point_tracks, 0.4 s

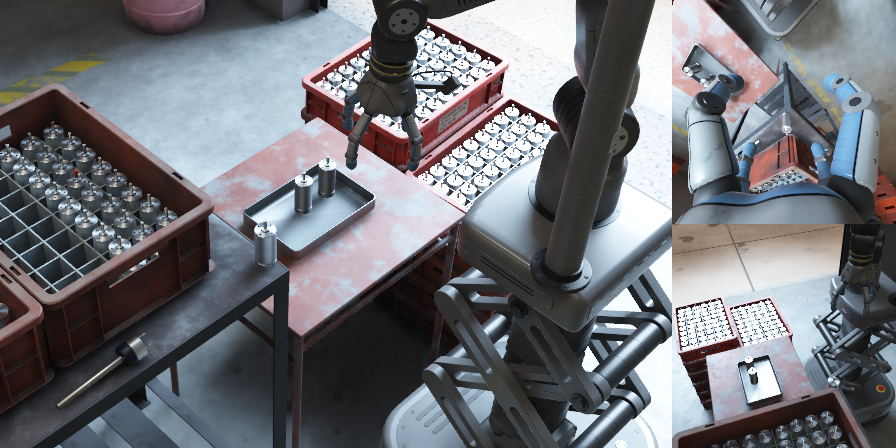R 63 -117 1616, -8 72 68, -67 47 -58, 108, tips 0 -61 123, 60 0 124, 0 60 124, -60 0 124. Camera 2047, 4 -72 -70
0: (388.7, 74.1, 1.534)
1: (406.8, 123.5, 1.653)
2: (349.8, 161.3, 1.579)
3: (0.000, -0.061, 0.123)
4: (0.060, 0.000, 0.124)
5: (0.000, 0.060, 0.124)
6: (-0.060, 0.000, 0.124)

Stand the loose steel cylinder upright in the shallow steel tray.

0: (364.3, 93.6, 1.583)
1: (359.1, 146.5, 1.695)
2: (324.1, 174.1, 1.618)
3: (0.000, -0.051, 0.123)
4: (0.044, 0.000, 0.123)
5: (0.000, 0.044, 0.123)
6: (-0.044, 0.000, 0.123)
